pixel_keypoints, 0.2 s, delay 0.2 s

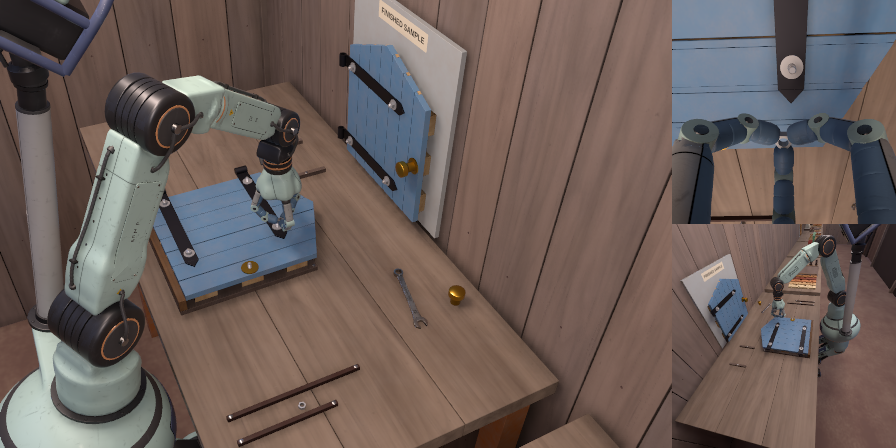R -121 -3 1490, -1 77 64, 100 6 -6, 9, tips 0 -13 132, 11 6 132, -11 6 132. Base. Camera 1070, 2 -76 -65

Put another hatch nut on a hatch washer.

R438419530436483529445484529t500502499i497498498m504497497 B500500500
